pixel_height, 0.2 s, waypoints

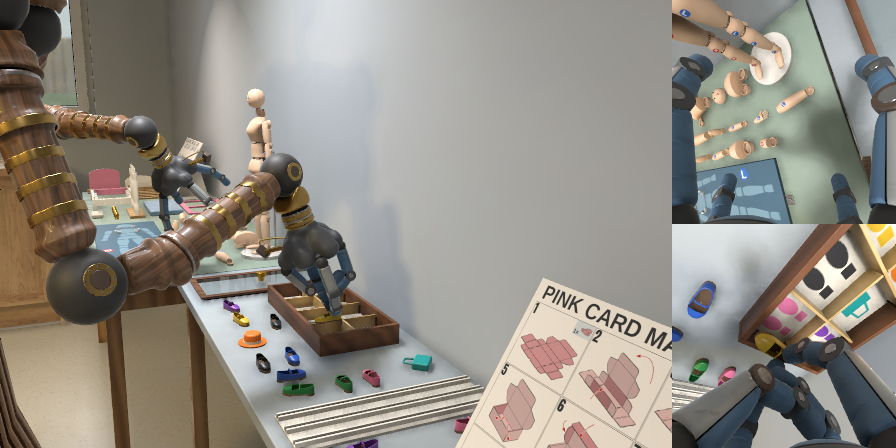R -5 416 1171, 35 94 3, 89 -34 32, 0, tips 0 35 115, 12 0 175, 0 -7 140, -12 0 175. L -385 320 1734, 38 78 49, 70 10 -70, 195, tips 0 110 179, 110 0 179, 0 -110 179, -110 0 179. Base. Camera 500, 0 21 98, 100 0 0

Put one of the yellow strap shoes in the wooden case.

R324299083495497497500t500499506i485500490m500492488r515500490 L198207180500500500500 B500500500
